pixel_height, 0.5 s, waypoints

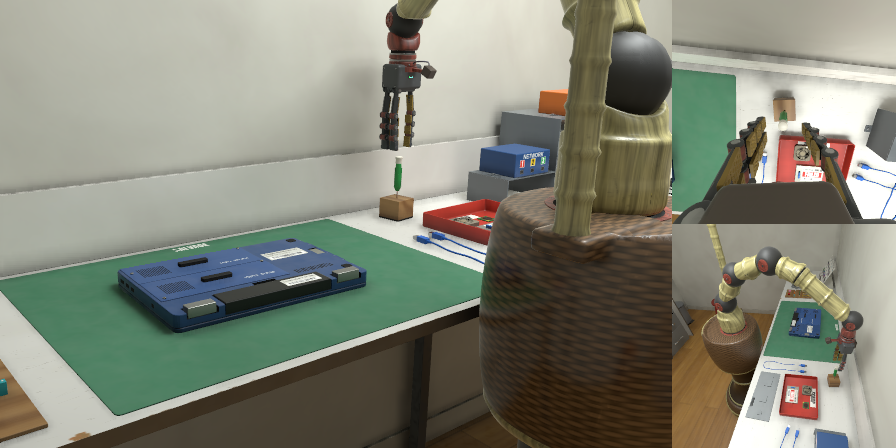R 158 257 1682, 0 100 0, 68 0 73, 57. Base. Camera 448, 1 27 96, 100 -2 0

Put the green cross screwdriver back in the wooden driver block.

R398126222499500500503 B500500500
